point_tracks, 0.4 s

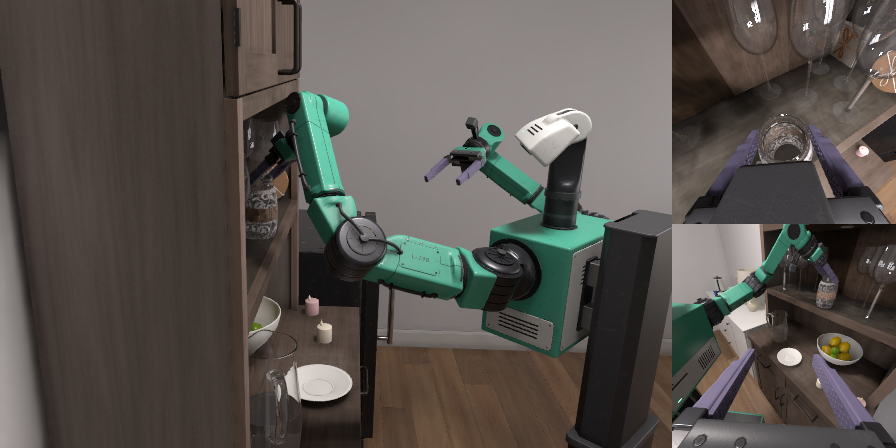R 267 -112 1421, -63 52 -58, -73 -14 67, 80. L -169 -87 1222, -66 53 53, 49 -23 84, 67. Camera 700, 2 -96 -27
0: (467.4, 155.7, 1.490)
1: (460.9, 179.4, 1.387)
2: (426.3, 176.0, 1.454)
10: (290.8, 148.4, 1.158)
11: (267.6, 178.8, 1.258)
12: (242.6, 185.7, 1.185)

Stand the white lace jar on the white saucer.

0: (467.4, 155.7, 1.490)
1: (460.9, 179.4, 1.387)
2: (426.2, 176.0, 1.454)
10: (290.8, 146.0, 1.157)
11: (266.2, 176.8, 1.253)
12: (244.0, 182.8, 1.188)
